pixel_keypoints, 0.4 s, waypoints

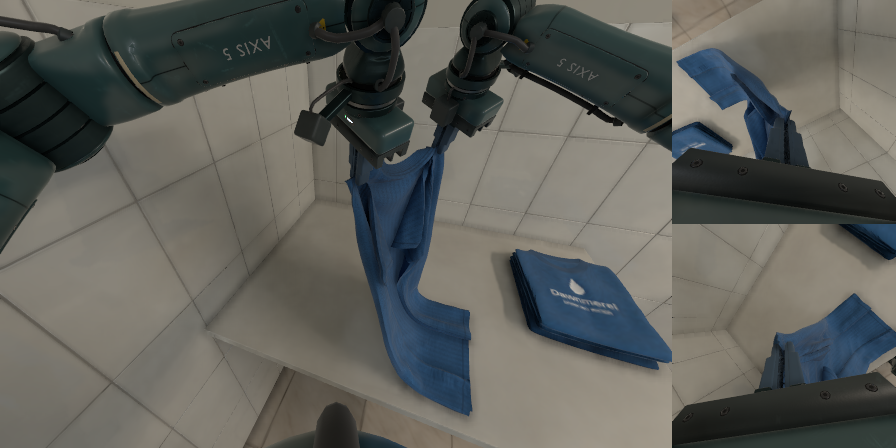R 207 -156 475, 7 44 89, 56 72 -40, 5. L 36 -77 372, 1 50 87, -54 -72 42, 3. Base. Head 0 36. Camera 1445, 0 -81 -59

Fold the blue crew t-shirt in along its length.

R632297464603377476613392467 L513315539509410533517428526 B500500500 E501500
